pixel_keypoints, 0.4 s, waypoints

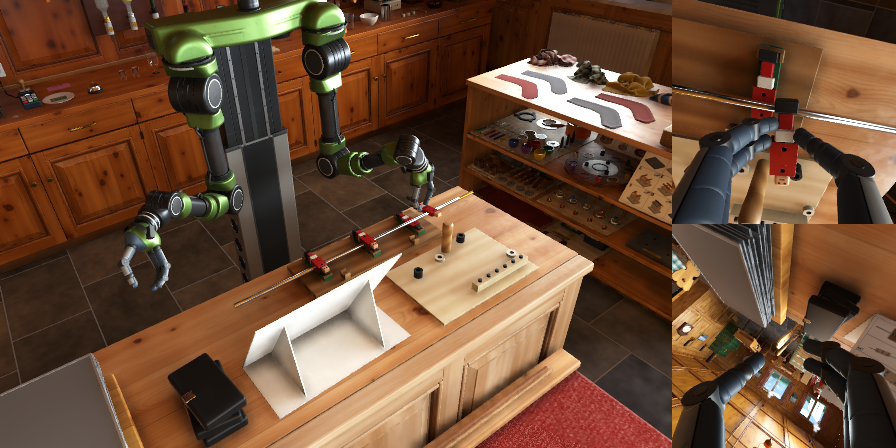R -460 141 1264, 19 91 -35, 64 15 75, 41, tips 0 -30 145, 12 29 147, -12 29 147. L 292 -66 1782, 7 86 51, 77 -37 52, 19, tips 0 19 144, 12 -14 145, -12 -20 147. Base. Camera 1967, -6 -81 -58

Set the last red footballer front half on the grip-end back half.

Rt500500501i500500501m500500501 L583425500585469502579473507t500493498i500503499m500512496 B500500500
